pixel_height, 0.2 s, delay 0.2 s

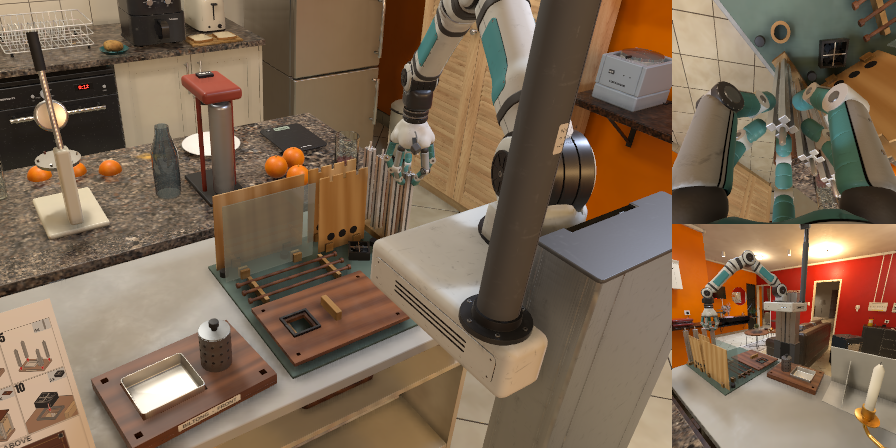R 211 696 1359, 0 100 0, -54 0 84, 38, tips 0 -27 146, 26 -8 146, 16 22 147, -16 22 146, -26 -8 146. Base. Camera 935, 2 53 85, 100 -5 0

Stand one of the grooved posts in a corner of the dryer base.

R407174240500500500491t500504500i496501500m497496500r503497500l504501500
